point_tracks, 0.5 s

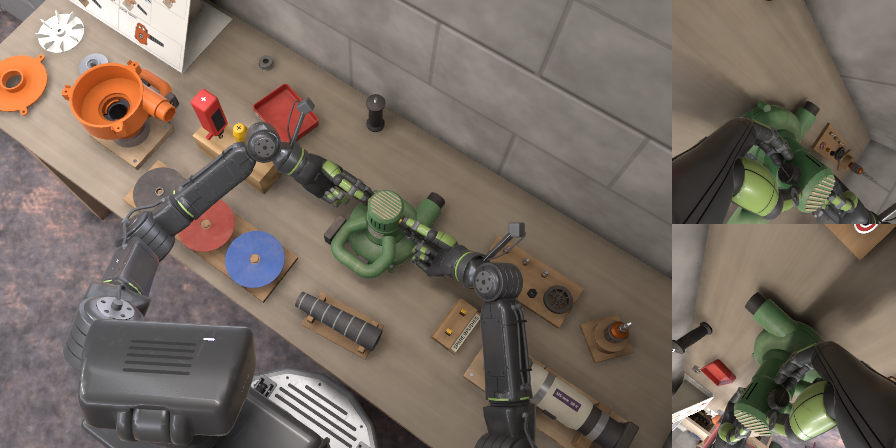R 144 5 1295, -79 -56 26, 13 26 96, 31, tips 15 23 124, 23 69 125, 7 70 126, -10 41 63, -22 39 57. L 54 -55 1323, 79 56 -25, -29 -2 -96, 31, tips 15 -24 124, 24 -69 125, 6 -70 125, -10 -41 64, -22 -40 57. Base. Camera 1363, -5 -35 -93
0: (462.0, 261.4, 1.264)
1: (409.5, 222.1, 1.270)
2: (410.1, 229.0, 1.319)
3: (0.015, 0.023, 0.124)
4: (0.023, 0.069, 0.125)
5: (0.007, 0.070, 0.126)
6: (-0.010, 0.041, 0.063)
7: (-0.022, 0.039, 0.057)
10: (314.7, 162.0, 1.354)
11: (359.1, 194.0, 1.299)
12: (365.6, 195.7, 1.348)
13: (0.015, -0.024, 0.124)
14: (0.024, -0.069, 0.125)
15: (0.006, -0.070, 0.125)
16: (-0.010, -0.041, 0.064)
17: (-0.022, -0.040, 0.057)
base: (0.000, 0.000, 0.000)

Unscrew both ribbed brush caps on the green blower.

0: (462.0, 261.4, 1.265)
1: (415.6, 215.5, 1.284)
2: (403.7, 236.2, 1.308)
4: (0.024, 0.069, 0.125)
5: (0.007, 0.071, 0.126)
6: (-0.010, 0.041, 0.065)
7: (-0.021, 0.040, 0.060)
10: (314.9, 162.2, 1.354)
11: (354.8, 203.0, 1.311)
12: (370.2, 186.5, 1.335)
16: (-0.010, -0.041, 0.066)
17: (-0.022, -0.040, 0.058)
